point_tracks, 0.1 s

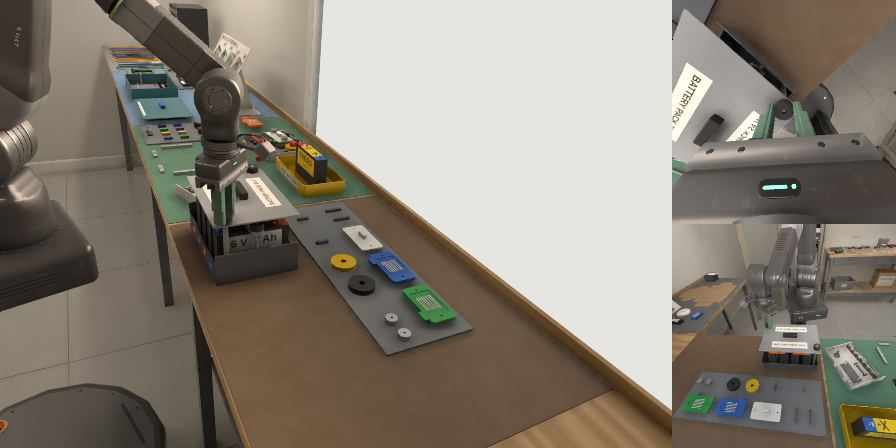R -211 -18 898, -8 88 48, -27 44 -86, 27. Base. Camera 1433, 8 -87 -48
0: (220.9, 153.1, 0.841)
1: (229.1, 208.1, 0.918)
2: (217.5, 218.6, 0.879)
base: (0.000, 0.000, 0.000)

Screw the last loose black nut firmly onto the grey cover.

0: (220.7, 154.0, 0.841)
1: (228.0, 212.4, 0.906)
2: (218.8, 215.5, 0.893)
